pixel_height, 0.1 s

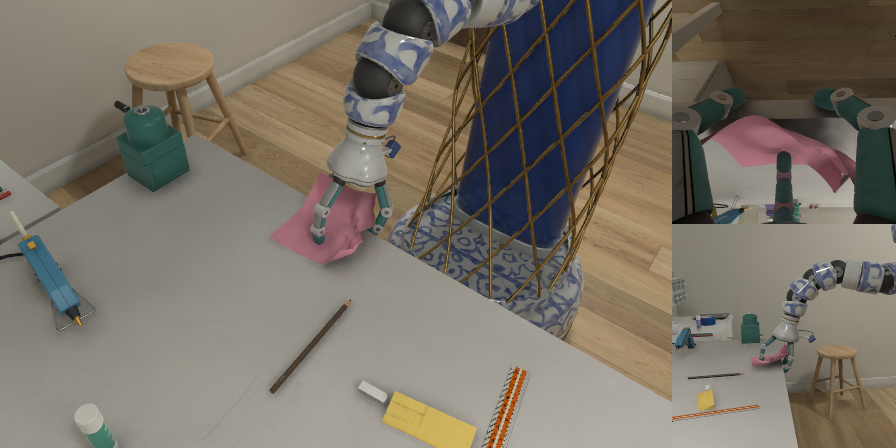R 15 621 644, -19 96 -22, 34 -15 -93, 84, tips 0 -51 148, 39 18 148, -49 28 147. Camera 618, 0 69 72, 100 -1 0

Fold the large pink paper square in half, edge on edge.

R342224000511500491546t500480498i527518497m488507499
